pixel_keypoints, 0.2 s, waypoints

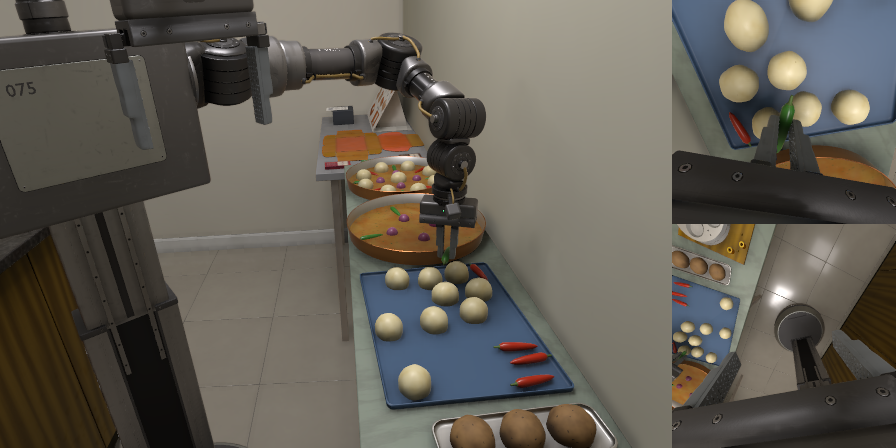R -124 -98 436, 6 90 43, -80 30 -51, 110. L 238 59 975, 7 90 43, -93 -10 35, 14. Base. Camera 578, -6 -90 -43

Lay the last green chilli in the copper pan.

R346141503 L604445619597515604607513622 B500500500
